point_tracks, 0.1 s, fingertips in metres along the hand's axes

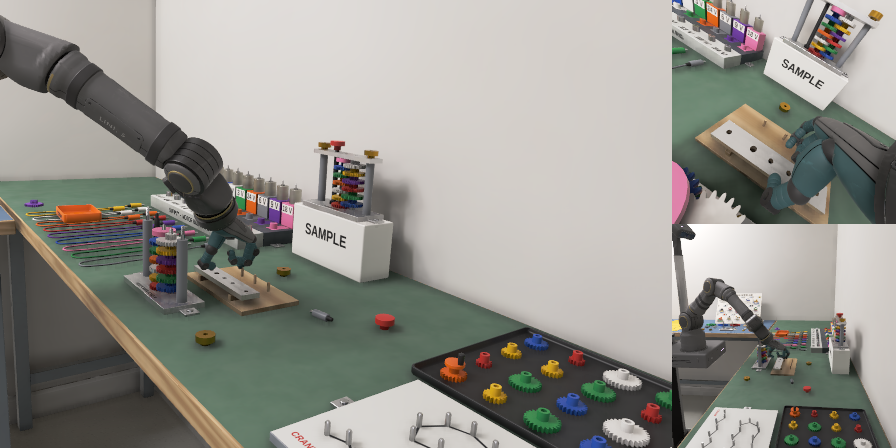R -182 76 947, -32 86 39, 77 0 63, 26, tips 13 13 91, 14 66 92, 6 37 62. Base. Camera 333, 7 -97 -22
0: (243.1, 205.2, 0.900)
1: (211.9, 269.8, 0.932)
2: (236.8, 268.3, 0.961)
3 thumb: (0.013, 0.013, 0.091)
4 index: (0.014, 0.066, 0.092)
5 middle: (0.006, 0.037, 0.062)
base: (0.000, 0.000, 0.000)

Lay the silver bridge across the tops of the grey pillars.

0: (243.3, 208.2, 0.904)
1: (211.7, 272.1, 0.937)
2: (236.7, 270.9, 0.965)
